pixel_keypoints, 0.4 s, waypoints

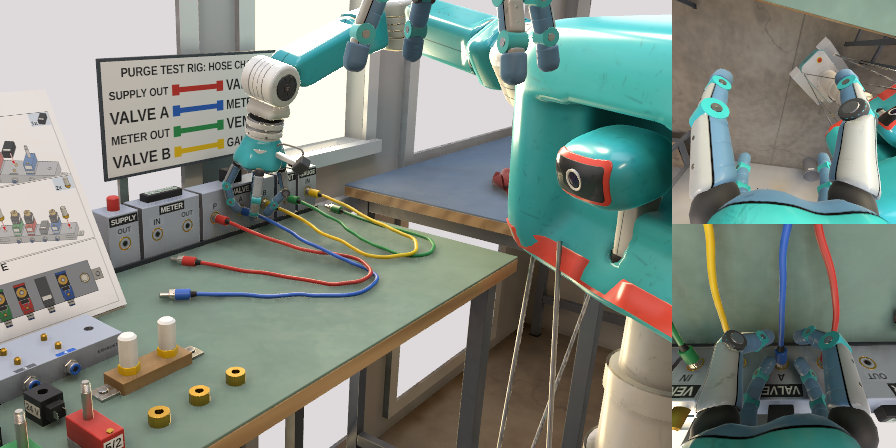R -136 -27 1165, -17 90 40, -98 -12 -15, 36, tips 0 -23 123, 23 0 123, 0 26 124, -23 0 123. L 83 -116 481, -3 95 31, -31 -30 90, 126, tips 0 73 123, 73 0 123, 0 -73 123, -73 0 123. Base. Camera 392, 3 -95 -31

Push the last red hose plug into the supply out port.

R402355443413467444381466438t500499500i501500500m500498499r499500500 L634074498575236498675263498 B500500500
